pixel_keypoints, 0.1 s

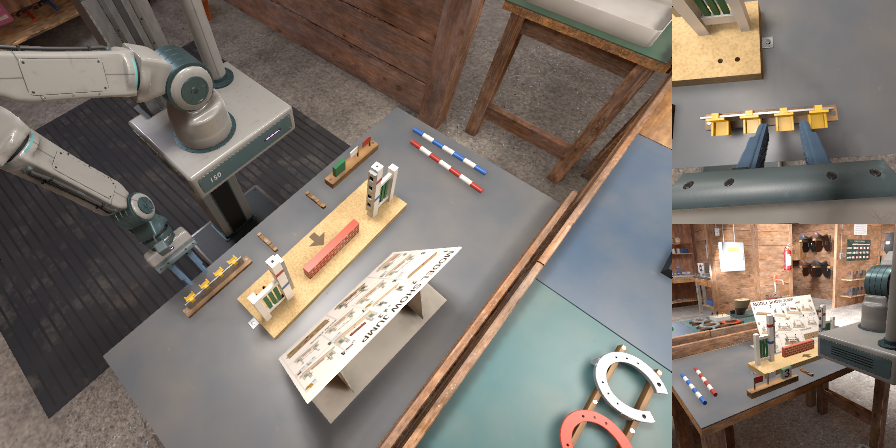R -365 133 915, 42 73 54, -68 65 -34, 36. Base. Camera 1686, -3 -49 -87

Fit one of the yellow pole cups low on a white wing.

R333532513372568513354591513 B500500500
